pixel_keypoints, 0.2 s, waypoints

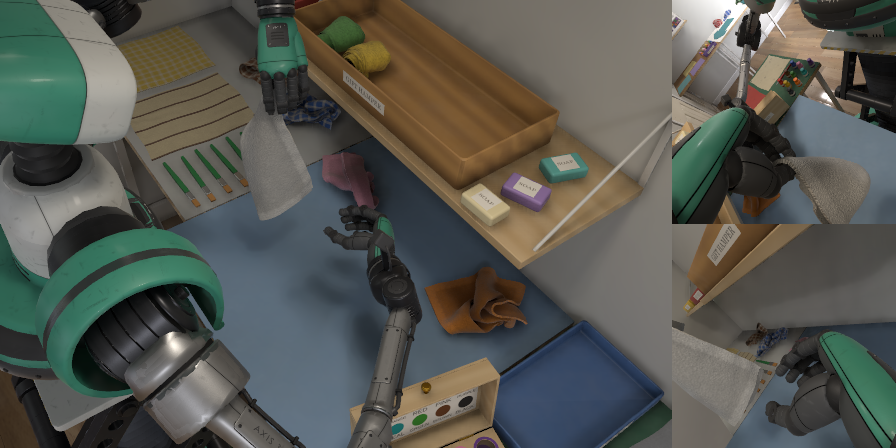R 5 -1 1129, -78 -23 58, 58 -60 54, 31, tips 15 24 124, 21 70 125, 4 70 125, -13 70 122, -27 72 109. L -103 -200 1071, -1 67 75, -13 -74 66, 0, tips 16 -43 123, 21 -57 125, 4 -55 124, -12 -52 122, -27 -54 109. Base. Camera 1092, 1 -67 -75

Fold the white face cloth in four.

R559522500492512499511483501t500500500i500500500m500500500r500499500l500499500 L432225500437314500437325500t500492497i499507497m500500500r500500500l500501500
